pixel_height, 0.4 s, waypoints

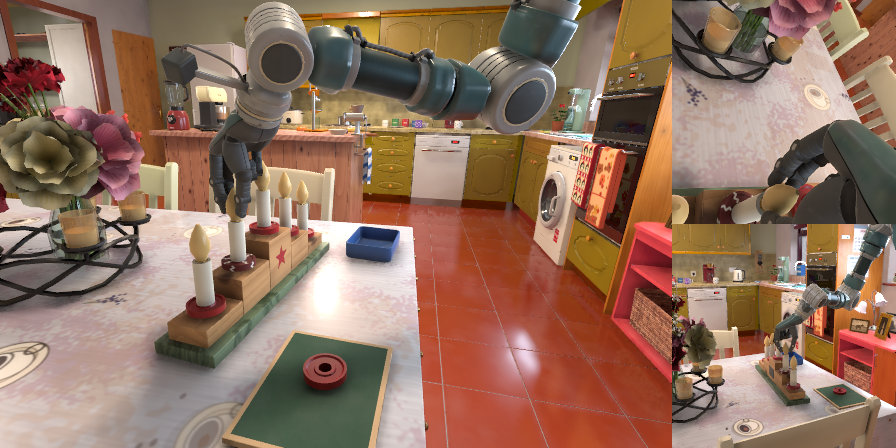R -143 128 492, 0 100 -1, -65 1 76, 18, tips 16 29 124, 24 62 126, 6 61 125, -10 40 61, -21 39 55. Base. Camera 297, 1 30 95, 100 -2 0

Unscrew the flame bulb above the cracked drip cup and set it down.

R233204170500401501485t500517495i499493497m500493497r500500497l500501497 B500500500
